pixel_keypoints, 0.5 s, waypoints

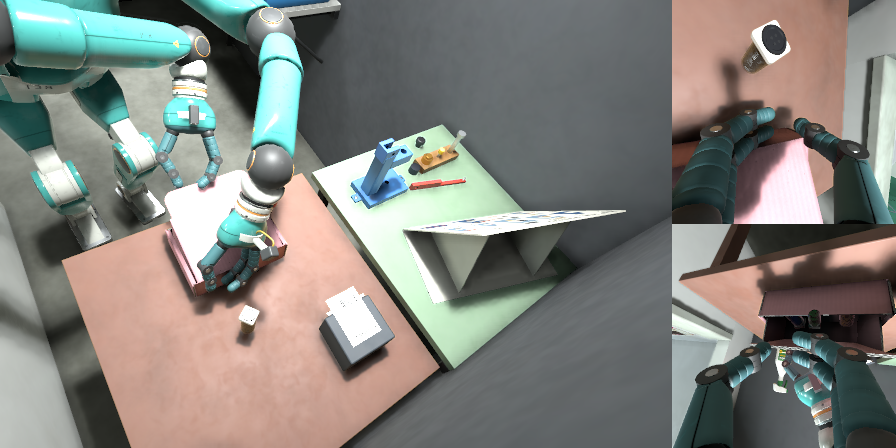R -272 -82 711, -5 99 16, 87 -4 50, 23, tips 0 -23 146, 12 17 146, -12 17 146. L -206 105 681, -44 83 34, -61 1 -79, 21, tips 0 19 145, 12 -18 147, -12 -19 147. Base. Camera 727, 23 -52 -82

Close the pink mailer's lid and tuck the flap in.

R356355527353451520364450503t500522492i500486495m500486495 L408502502376585506392581500t500500500i500501500m500502499 B500500500
